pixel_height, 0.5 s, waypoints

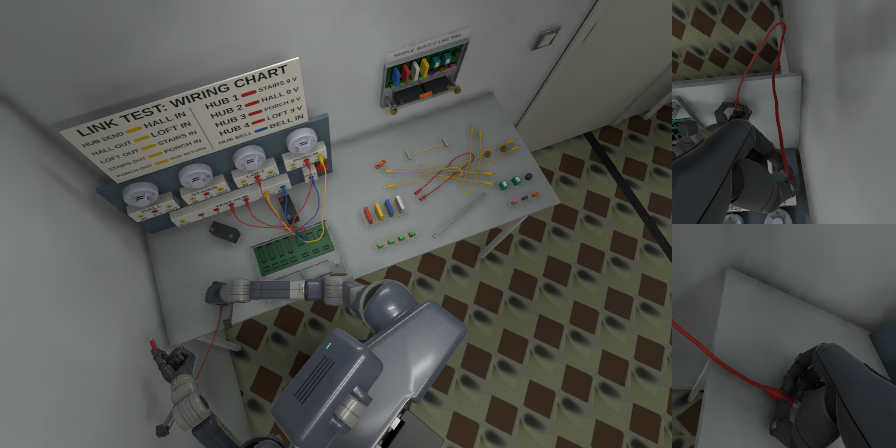R -443 1475 270, 0 100 0, -99 0 15, 0, tips 18 35 105, 20 56 108, 6 44 71, -10 40 63, -21 40 57. L -524 1193 81, -78 0 63, -16 -97 -20, 0, tips 15 -37 125, 16 -54 126, 7 -45 64, -10 -43 56, -22 -42 51. Base. Camera 1474, -3 93 36, 100 3 0

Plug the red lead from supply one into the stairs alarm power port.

R218301042500500500501t501512494i502487493m500500494r500500495l500500497 L157352281500500500501t501492498i502509497m500500500r500500500l501501501 B500500500
